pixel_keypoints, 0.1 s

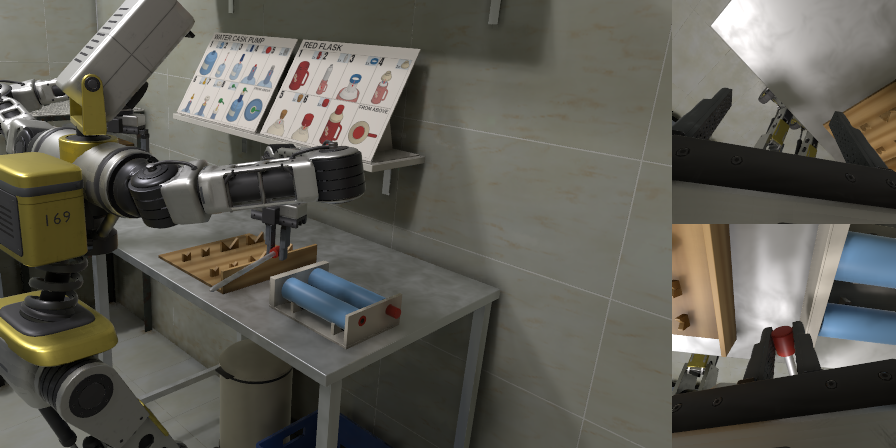R -128 62 1287, -8 94 32, 91 20 -37, 21. L -568 -173 1580, -6 95 31, 99 10 -11, 110. Base. Camera 573, 6 -95 -31

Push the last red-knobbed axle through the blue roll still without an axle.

R463474467456553467463557470 L286335500311405500265399500
